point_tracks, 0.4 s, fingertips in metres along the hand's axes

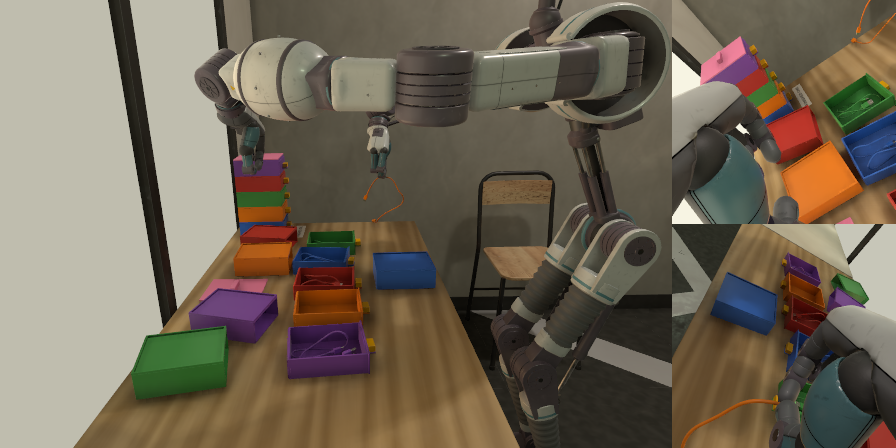R 147 -149 1441, 4 96 29, -27 29 -92, 0, tips 24 47 133, 28 65 136, 9 55 81. L -198 -125 1076, 3 95 31, -4 31 -95, 24, tips 24 -27 133, 25 -89 136, 9 -54 93. Base. Camera 509, -3 -95 -31
0: (379.9, 139.9, 1.406)
1: (380.8, 176.6, 1.450)
2: (379.7, 177.9, 1.432)
3 thumb: (0.024, 0.047, 0.133)
4 index: (0.028, 0.065, 0.136)
5 middle: (0.009, 0.055, 0.081)
10: (249.0, 121.0, 1.039)
11: (251.6, 173.3, 1.055)
12: (255.5, 169.8, 1.096)
13 thumb: (0.024, -0.027, 0.133)
14 index: (0.025, -0.089, 0.136)
15 middle: (0.009, -0.054, 0.093)
base: (0.000, 0.000, 0.000)

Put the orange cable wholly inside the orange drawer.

0: (377.9, 138.2, 1.303)
1: (378.8, 177.7, 1.348)
2: (378.0, 179.0, 1.330)
3 thumb: (0.025, 0.050, 0.132)
4 index: (0.029, 0.061, 0.134)
10: (249.1, 120.9, 1.039)
11: (251.6, 173.3, 1.055)
12: (255.5, 169.7, 1.097)
